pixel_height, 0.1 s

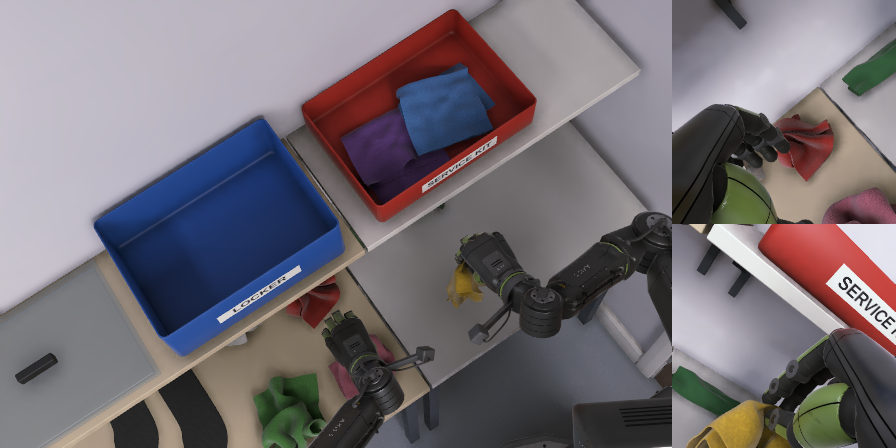R 79 1614 568, -22 91 35, -48 -41 77, 0, tips 16 37 125, 25 51 126, 5 51 127, -13 47 121, -27 49 109. L -132 1760 463, -10 98 18, 46 21 -86, 63, tips 15 -8 124, 21 -85 125, 4 -85 125, -13 -86 121, -28 -88 109. Base. Camera 1932, -9 92 37, 100 10 0

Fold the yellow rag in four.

R468268286492500494500t503531485i494484492m500489494r500500500l500500500 L355339171500500500501t500500500i500499500m500500499l500501500 B500500500
